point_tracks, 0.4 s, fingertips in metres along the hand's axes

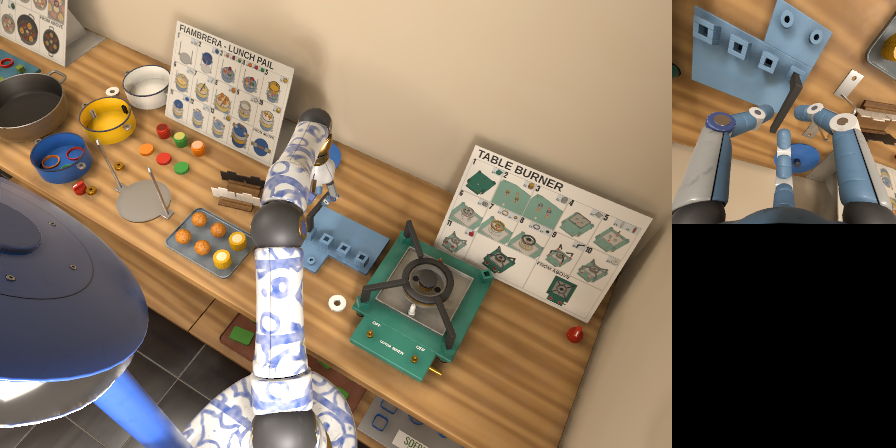R -47 -68 1366, -1 58 82, -81 -49 34, 28, tips 0 -22 147, 18 11 146, -19 11 147. Base. Camera 2079, 1 -58 -81
0: (315.5, 164.6, 1.268)
1: (324.1, 200.6, 1.357)
2: (309.1, 191.8, 1.374)
3 thumb: (0.000, -0.022, 0.147)
4 index: (0.018, 0.011, 0.146)
5 middle: (-0.019, 0.011, 0.147)
base: (0.000, 0.000, 0.000)

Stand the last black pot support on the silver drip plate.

0: (312.2, 171.0, 1.291)
1: (321.3, 205.6, 1.382)
2: (305.8, 197.8, 1.396)
4 index: (0.019, 0.011, 0.147)
